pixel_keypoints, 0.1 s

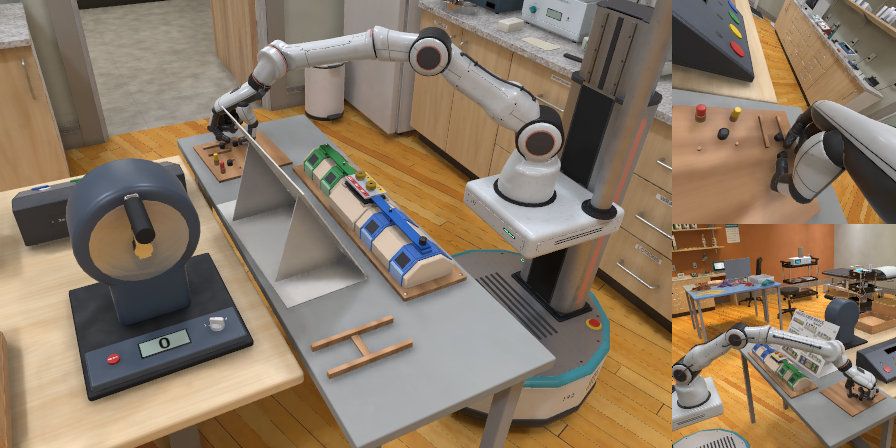R -299 -238 1701, -1 81 58, -98 -12 15, 9, tips 24 45 155, 25 89 157, 9 62 105, -14 57 94, -30 55 85. Base. Camera 825, 2 -81 -59

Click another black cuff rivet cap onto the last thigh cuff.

R395323500403380500396378500t500505500i500495500m500500500r500500500l501500499 B500500500
